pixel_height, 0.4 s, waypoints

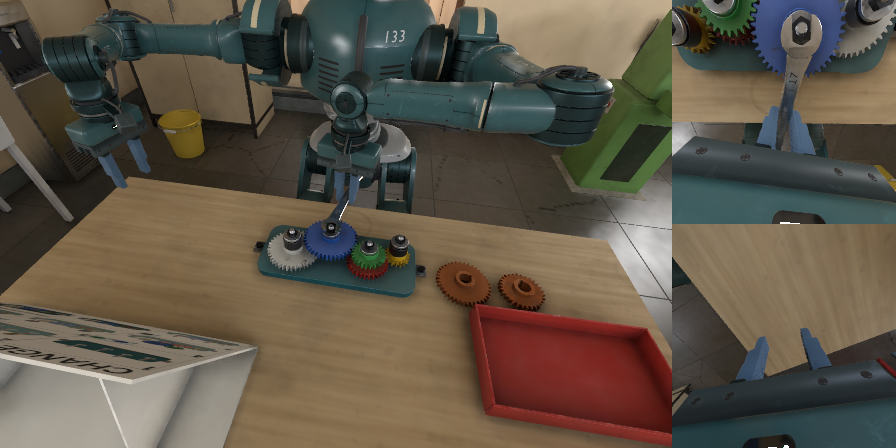R -388 382 526, 0 100 0, -40 1 -92, 46. L 33 424 527, 0 100 1, -93 -1 37, 17. Base. Camera 502, 2 69 72, 100 -3 0

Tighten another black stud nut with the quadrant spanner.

R131173121500500500500 L355198078500527499483 B500500500
